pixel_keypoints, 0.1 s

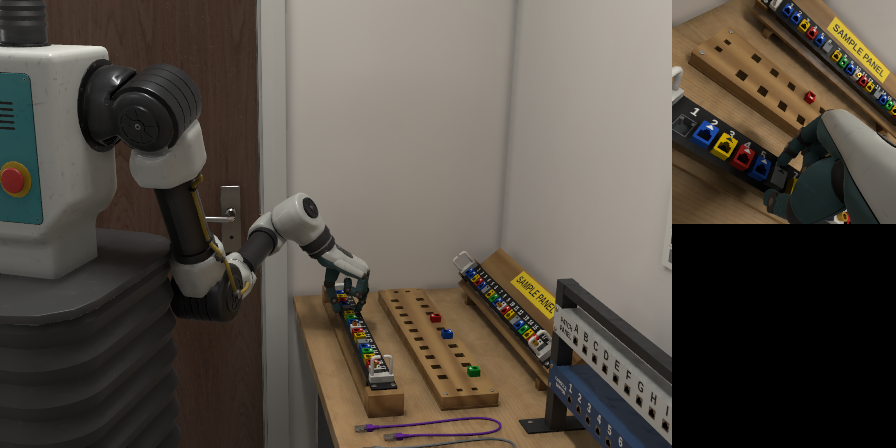R 24 163 1632, -1 96 28, 99 -4 15, 16, tips 15 25 124, 15 68 126, 7 44 65, -10 41 58, -22 41 52. Base. Camera 677, 1 -96 -28

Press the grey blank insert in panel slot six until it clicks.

R512535500t500501500i500501500m500500506r500500505l500499503 B500500500
